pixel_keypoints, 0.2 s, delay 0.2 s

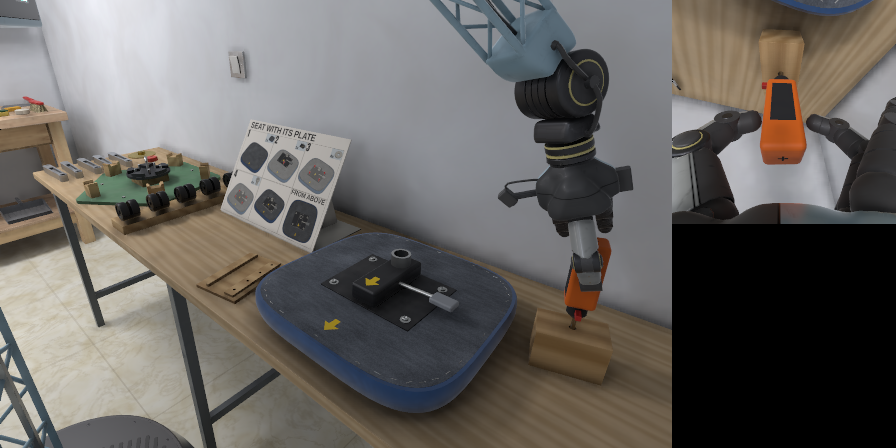R 383 69 617, 33 90 30, 43 -42 80, 54, tips 0 -39 162, 30 123 158, 0 38 164, -30 123 159. Base. Camera 1288, -2 -91 -43

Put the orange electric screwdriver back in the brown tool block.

R714404485729535481728500490t500497506i500502498m500502505r500502498 B500500500
